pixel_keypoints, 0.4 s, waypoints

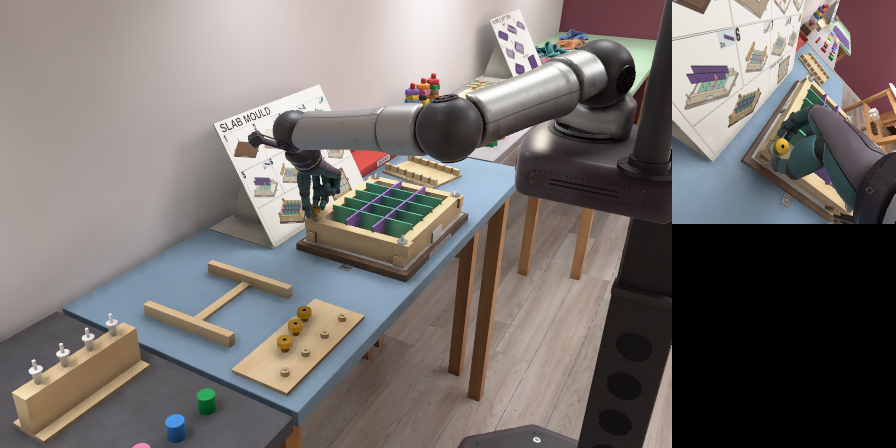R -48 -36 1397, 0 90 43, 42 -39 82, 33, tips 15 23 124, 23 70 125, 7 71 125, -10 41 66, -22 40 59. Base. Camera 1524, 1 -90 -44

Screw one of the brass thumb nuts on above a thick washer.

R478395499481480502474467499t500499500i500500500m500500500r500500500l500499501 B500500500
